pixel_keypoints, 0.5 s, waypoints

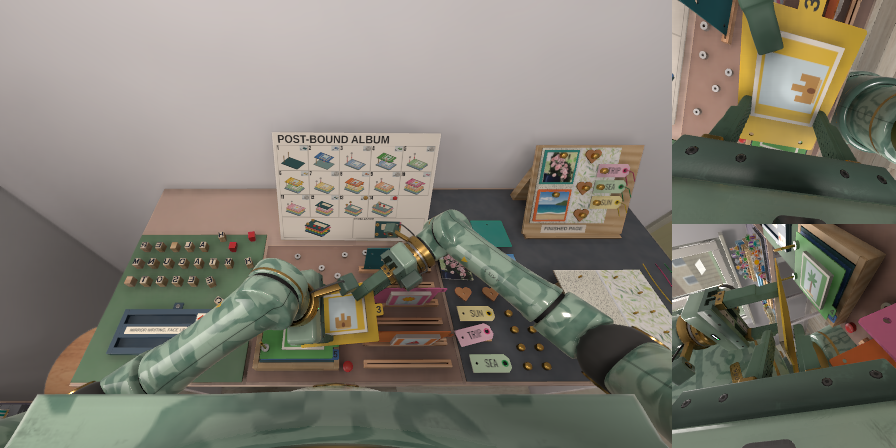R 49 139 542, -81 58 0, 29 41 86, 25. L -20 176 538, 30 41 86, 6 89 -45, 75. Base. Head 0 54. Camera 1473, 0 -58 -81

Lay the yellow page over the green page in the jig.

R583540500532589495536597505 L464619500490666506488602494 E501500
